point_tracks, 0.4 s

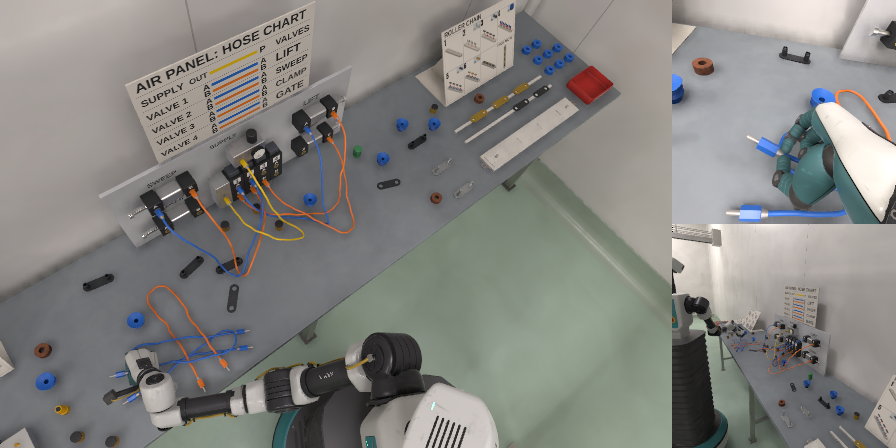R -577 415 1288, -50 50 70, -33 -86 38, 0, tips 17 37 106, 19 54 108, 7 45 62, -10 43 56, -22 42 51. Base. Camera 2301, 11 -42 -90
0: (137.2, 358.8, 1.203)
1: (129.3, 374.9, 1.284)
2: (128.1, 367.9, 1.292)
3: (0.017, 0.037, 0.106)
4: (0.019, 0.054, 0.108)
5: (0.007, 0.045, 0.062)
6: (-0.010, 0.043, 0.056)
7: (-0.022, 0.042, 0.051)
base: (0.000, 0.000, 0.000)

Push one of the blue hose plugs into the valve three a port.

0: (148.2, 362.2, 1.183)
1: (135.6, 368.4, 1.271)
2: (137.5, 361.0, 1.279)
3: (0.019, 0.050, 0.099)
4: (0.021, 0.042, 0.100)
6: (-0.011, 0.043, 0.056)
